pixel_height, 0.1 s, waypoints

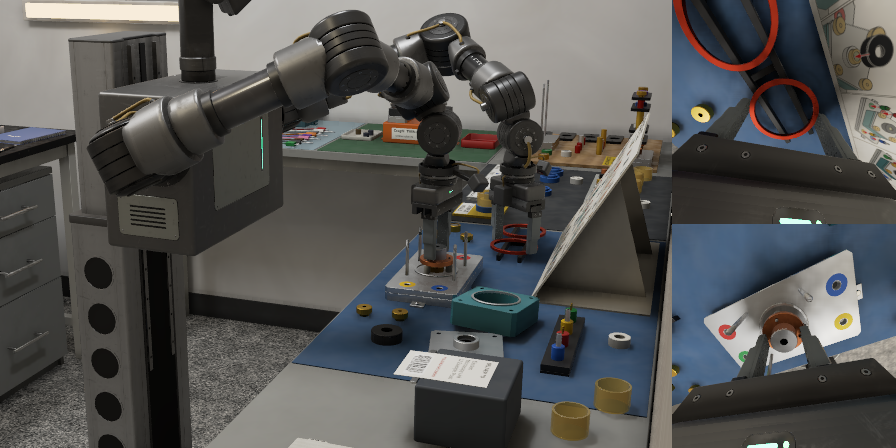R 176 501 1593, 0 100 0, -51 0 -86, 44. L 346 539 1763, 0 100 0, 50 0 -87, 91. Base. Camera 566, 0 28 96, 100 0 0

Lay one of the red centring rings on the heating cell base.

R437222115 L515215076500500500495 B500500500
